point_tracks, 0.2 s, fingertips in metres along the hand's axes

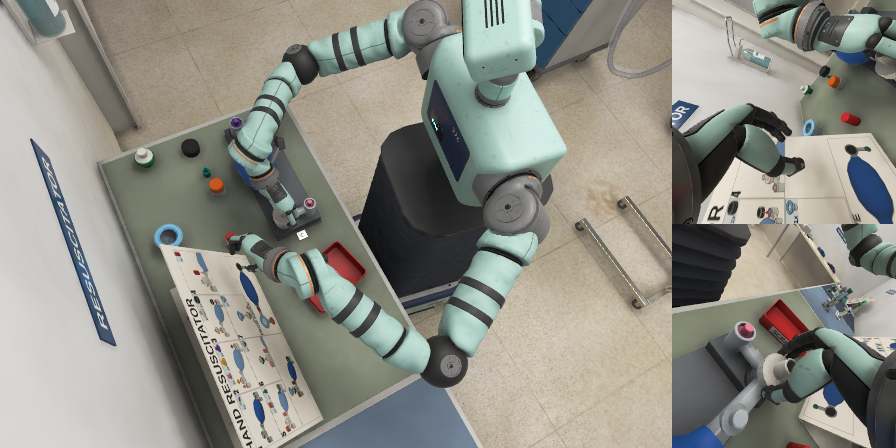R -123 -27 1166, -9 38 92, 63 74 -24, 46, tips 13 10 105, 20 68 106, 5 69 106. L -189 71 1001, -51 37 78, 62 78 3, 35, tips 13 -16 105, 20 -63 105, 5 -63 105. Base. Camera 1156, 8 -38 -92
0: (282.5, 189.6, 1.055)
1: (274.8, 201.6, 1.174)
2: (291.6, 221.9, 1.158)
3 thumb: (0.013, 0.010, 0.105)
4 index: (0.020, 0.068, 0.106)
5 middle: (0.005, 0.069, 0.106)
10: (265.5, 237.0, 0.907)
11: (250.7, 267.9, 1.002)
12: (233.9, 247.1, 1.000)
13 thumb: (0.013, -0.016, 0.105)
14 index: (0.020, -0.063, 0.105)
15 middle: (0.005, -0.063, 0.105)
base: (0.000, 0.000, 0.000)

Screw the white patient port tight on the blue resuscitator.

0: (282.8, 189.6, 1.055)
1: (281.4, 202.3, 1.175)
2: (284.9, 221.3, 1.157)
3 thumb: (0.014, 0.029, 0.102)
4 index: (0.019, 0.058, 0.104)
5 middle: (0.005, 0.056, 0.102)
10: (265.6, 236.8, 0.907)
11: (250.8, 267.7, 1.002)
12: (233.9, 247.0, 1.000)
14 index: (0.020, -0.063, 0.106)
